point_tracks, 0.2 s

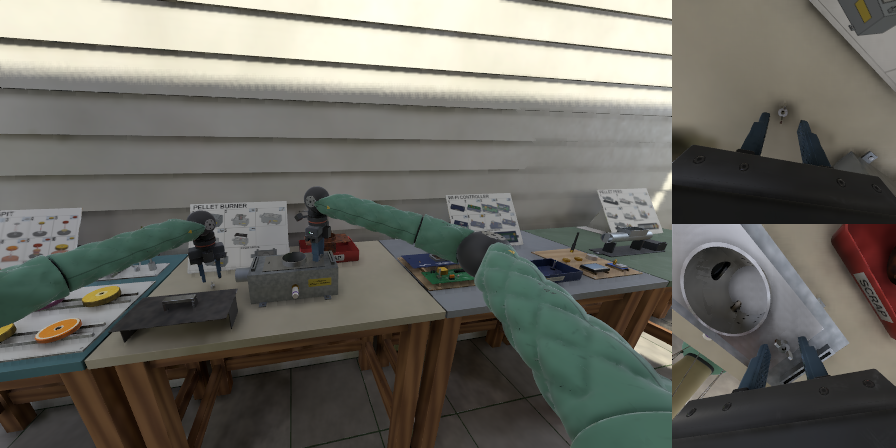R -66 115 823, 0 95 31, 31 -30 90, 40. L -462 195 833, 0 95 31, 83 -17 54, 40. Base. Camera 492, 0 -95 -31
0: (316.3, 223.2, 0.785)
1: (313.8, 257.8, 0.796)
2: (320.1, 250.9, 0.850)
10: (205.2, 245.7, 0.796)
11: (219.7, 273.1, 0.849)
12: (201.6, 277.9, 0.817)
base: (0.000, 0.000, 0.000)

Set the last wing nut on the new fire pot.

0: (316.7, 223.4, 0.786)
1: (316.4, 255.6, 0.814)
2: (318.5, 253.3, 0.832)
10: (205.2, 245.7, 0.796)
11: (219.7, 273.0, 0.849)
12: (201.6, 277.8, 0.817)
